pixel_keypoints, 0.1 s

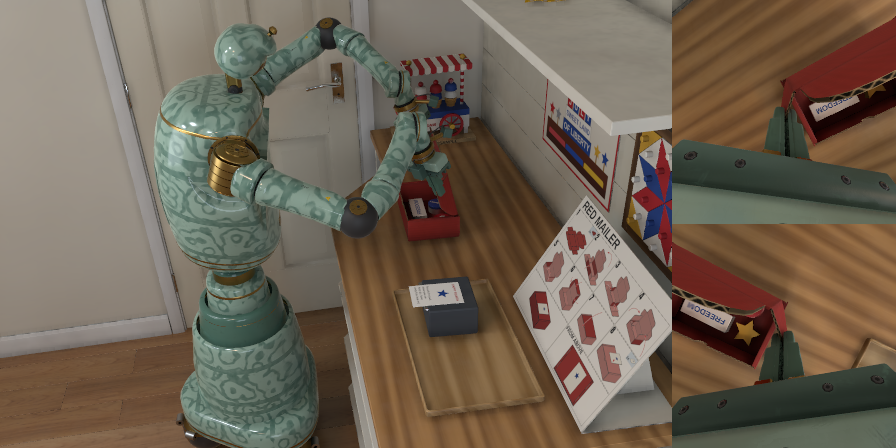R 267 -88 1817, 41 70 59, 66 23 -72, 2. L 256 -219 2026, 42 81 41, -58 58 -57, 2. Base. Camera 1072, -8 -84 -53

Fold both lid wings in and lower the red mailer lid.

R577399509595448504597451507 L564340497583393499584389497 B500500500
